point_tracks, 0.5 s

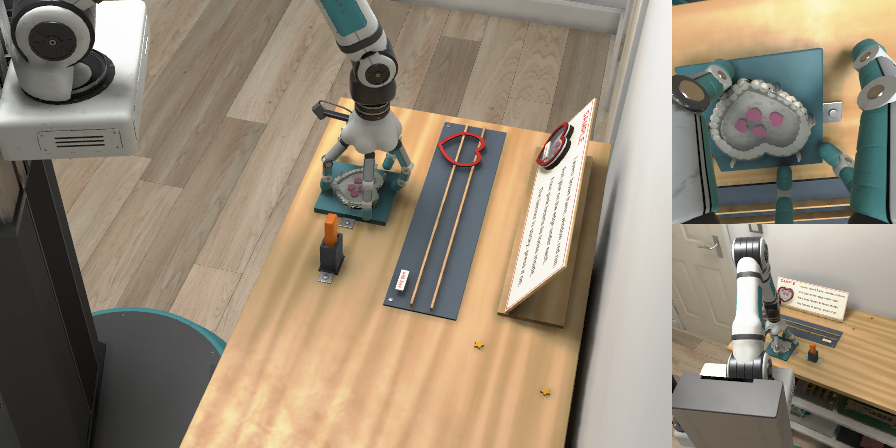R 61 -85 1855, 0 71 70, 97 -16 16, 102, tips 0 -82 146, 93 -30 143, 27 38 147, -28 39 147, -93 -31 143. Base. Camera 1273, -1 -71 -70
0: (370.9, 122.7, 1.771)
1: (336.2, 180.4, 1.846)
2: (402.4, 170.0, 1.865)
3: (0.000, -0.082, 0.146)
4: (0.093, -0.030, 0.143)
5: (0.027, 0.038, 0.147)
6: (-0.028, 0.039, 0.147)
7: (-0.093, -0.031, 0.143)
base: (0.000, 0.000, 0.000)

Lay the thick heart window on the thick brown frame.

0: (367.3, 116.0, 1.759)
1: (325.1, 174.2, 1.834)
2: (406.5, 164.0, 1.853)
3: (0.000, -0.080, 0.146)
4: (0.086, -0.028, 0.146)
5: (0.040, 0.055, 0.147)
6: (-0.041, 0.056, 0.147)
7: (-0.086, -0.029, 0.146)
